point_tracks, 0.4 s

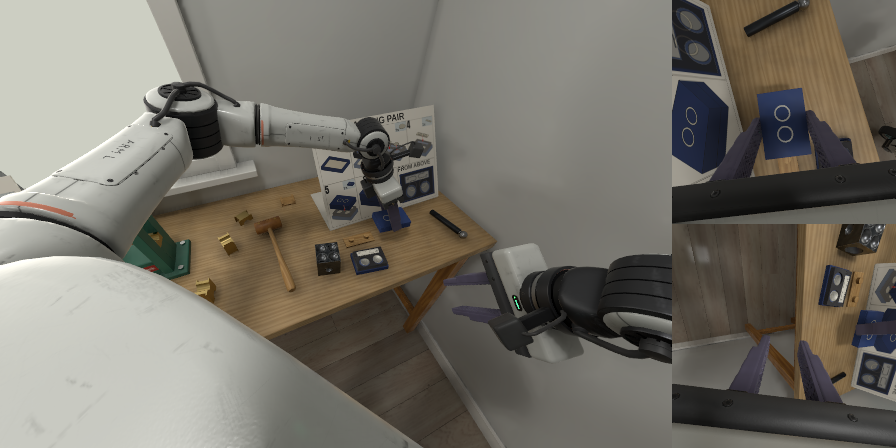R 226 134 418, -10 28 95, -20 -95 26, 40. L 153 -19 625, 34 56 75, 26 72 -65, 61. Base. Head 30 47. Camera 527, 0 -68 -73
0: (511.0, 296.9, 0.303)
1: (461.7, 311.7, 0.410)
2: (450.9, 278.4, 0.426)
10: (382.1, 186.8, 0.535)
11: (396.3, 226.8, 0.599)
12: (384.1, 206.5, 0.652)
base: (0.000, 0.000, 0.000)
head: (0.519, 0.821)

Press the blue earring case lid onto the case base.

0: (510.9, 296.7, 0.303)
1: (461.8, 311.6, 0.410)
2: (450.9, 278.4, 0.426)
10: (361.6, 210.8, 0.484)
11: (378.4, 251.7, 0.548)
12: (368.4, 229.0, 0.598)
head: (0.517, 0.821)
